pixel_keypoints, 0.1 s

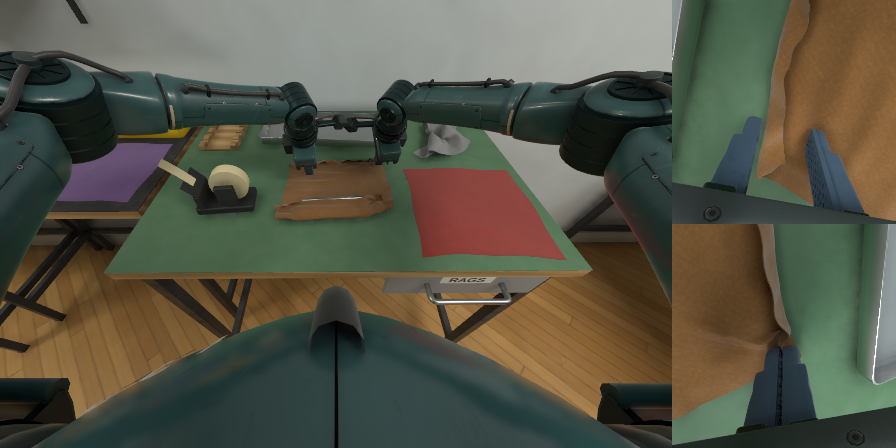R 117 -176 657, 0 25 97, -10 -96 25, 1. L -72 -160 634, 0 24 97, 10 97 -24, 36. Base. Head 0 50. Camera 1227, 0 -64 -77

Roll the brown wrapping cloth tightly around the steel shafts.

R550362500542406502541399498 L466368504473419506471397501 E501500
